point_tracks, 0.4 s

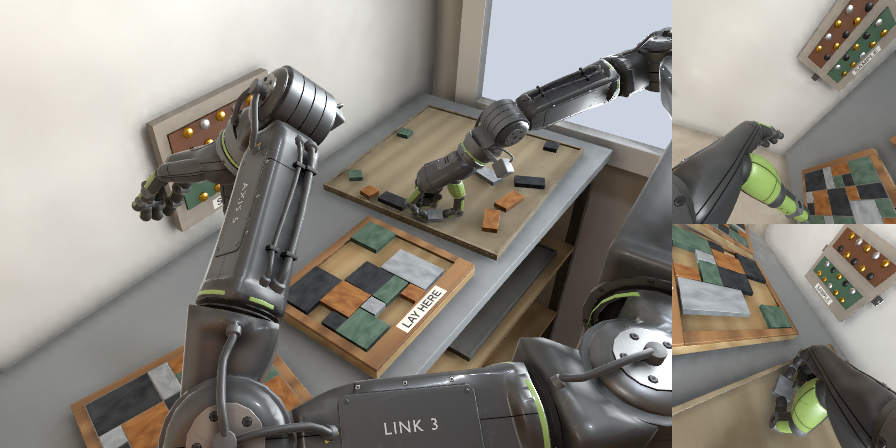R 187 -11 1106, 1 78 62, -100 0 2, 16, tips 17 25 106, 17 68 107, 6 43 74, -10 40 66, -22 39 59. L -163 7 686, -24 84 48, 80 45 -40, 96, tips 15 12 123, 21 -106 124, 4 -106 125, -13 -107 122, -28 -104 102. Base. Camera 701, -5 -78 -63
0: (439.3, 164.0, 1.031)
1: (442.4, 217.1, 1.106)
2: (423.7, 217.1, 1.106)
3: (0.017, 0.025, 0.106)
4: (0.017, 0.068, 0.107)
5: (0.006, 0.043, 0.074)
6: (-0.010, 0.040, 0.066)
7: (-0.022, 0.039, 0.059)
10: (211.9, 136.4, 0.629)
11: (233.4, 252.3, 0.663)
12: (164.4, 207.4, 0.709)
13: (0.015, 0.012, 0.123)
14: (0.021, -0.106, 0.124)
15: (0.004, -0.106, 0.125)
16: (-0.013, -0.107, 0.122)
17: (-0.028, -0.104, 0.102)
base: (0.000, 0.000, 0.000)

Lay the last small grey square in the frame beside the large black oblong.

0: (438.1, 163.8, 1.031)
1: (441.5, 217.0, 1.105)
2: (423.2, 217.1, 1.106)
3: (0.017, 0.026, 0.106)
4: (0.018, 0.065, 0.108)
5: (0.007, 0.044, 0.074)
7: (-0.022, 0.040, 0.059)
10: (211.6, 136.5, 0.629)
11: (233.2, 252.4, 0.663)
12: (164.3, 207.5, 0.710)
